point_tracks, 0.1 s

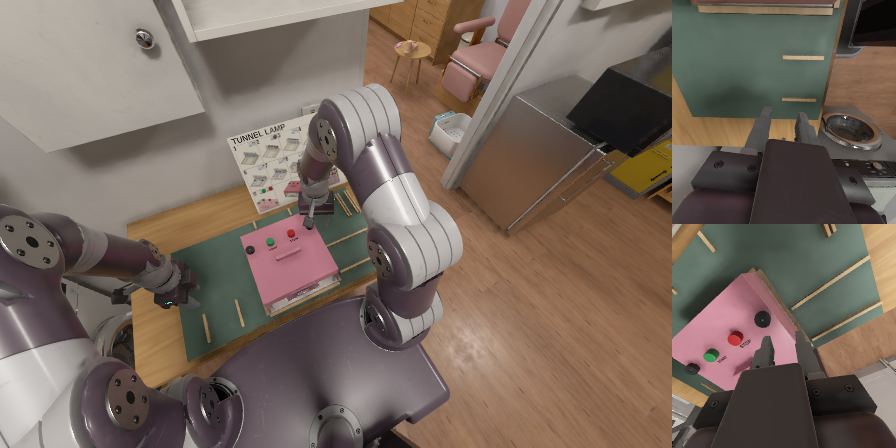R -54 -5 773, -1 54 84, 100 -3 3, 32. L -373 188 656, -1 54 84, 29 81 -51, 36. Base. Camera 830, 0 -54 -84
0: (315.1, 196.6, 0.672)
1: (308.8, 221.6, 0.772)
2: (326.0, 221.2, 0.773)
10: (165.8, 278.9, 0.555)
11: (191.4, 305.8, 0.641)
12: (191.4, 285.2, 0.670)
base: (0.000, 0.000, 0.000)

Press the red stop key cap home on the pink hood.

0: (332.5, 193.2, 0.665)
1: (324.3, 219.0, 0.765)
2: (341.6, 218.5, 0.766)
10: (165.9, 278.9, 0.555)
11: (191.4, 305.8, 0.641)
12: (191.4, 285.2, 0.670)
